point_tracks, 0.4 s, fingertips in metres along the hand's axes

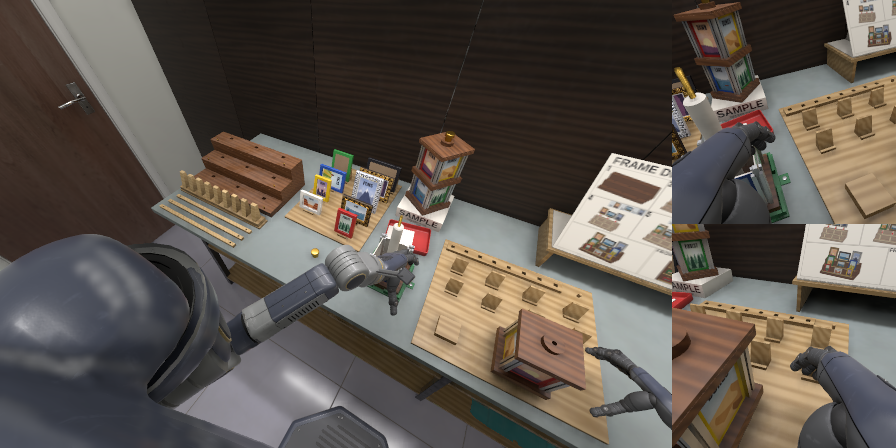R 580 356 593, -51 34 79, 47 -66 59, 96, tips 15 -18 119, 21 116 116, 4 121 114, -13 123 112, -29 118 91. L 176 159 662, 43 74 52, -48 68 -56, 96, tips 15 30 113, 21 -123 113, 4 -123 115, -12 -123 111, -29 -119 90. Base. Head 30 48. Camera 779, 0 -66 -75
0: (671.5, 388.9, 0.498)
1: (593.3, 407.5, 0.559)
2: (588.1, 355.6, 0.627)
3 thumb: (0.015, -0.018, 0.119)
4 index: (0.021, 0.116, 0.116)
5 middle: (0.004, 0.121, 0.114)
6 ring: (-0.013, 0.123, 0.112)
7 little: (-0.029, 0.118, 0.091)
10: (389.1, 254.0, 0.600)
11: (396.6, 305.4, 0.630)
12: (411.9, 268.2, 0.694)
13 thumb: (0.015, 0.030, 0.113)
14 index: (0.021, -0.123, 0.113)
15 middle: (0.004, -0.123, 0.115)
16 ring: (-0.012, -0.123, 0.111)
17 little: (-0.029, -0.119, 0.090)
base: (0.000, 0.000, 0.000)
head: (0.525, 0.845)

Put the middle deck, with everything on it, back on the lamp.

0: (638.5, 380.4, 0.524)
1: (567.6, 399.5, 0.585)
2: (565.2, 350.6, 0.653)
3 thumb: (0.015, -0.028, 0.113)
4 index: (0.021, 0.121, 0.114)
5 middle: (0.004, 0.122, 0.115)
6 ring: (-0.013, 0.122, 0.112)
7 little: (-0.028, 0.118, 0.091)
10: (425.9, 273.3, 0.597)
11: (433.8, 324.9, 0.622)
12: (445.6, 285.9, 0.687)
13 thumb: (0.015, 0.028, 0.113)
14 index: (0.021, -0.120, 0.115)
15 middle: (0.004, -0.121, 0.116)
16 ring: (-0.012, -0.123, 0.112)
17 little: (-0.028, -0.118, 0.091)
